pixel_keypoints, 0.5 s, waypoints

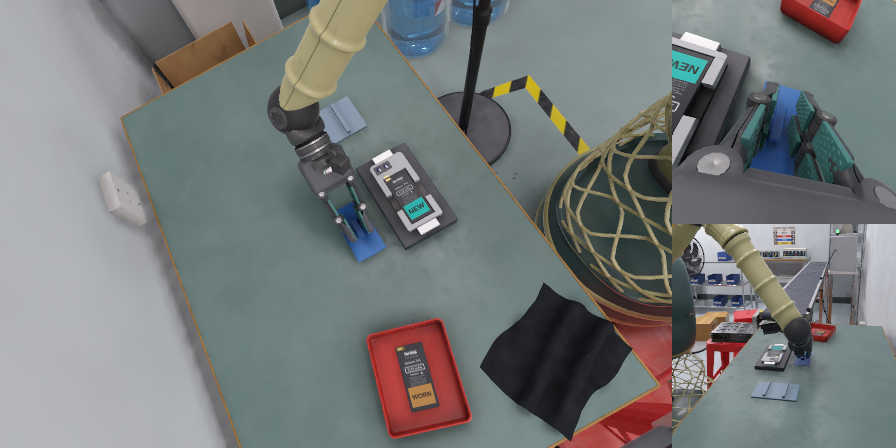R 36 2 786, 46 83 30, -87 49 -2, 22. Camera 770, -18 -35 -92

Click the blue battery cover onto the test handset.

R488411490524495491514503491
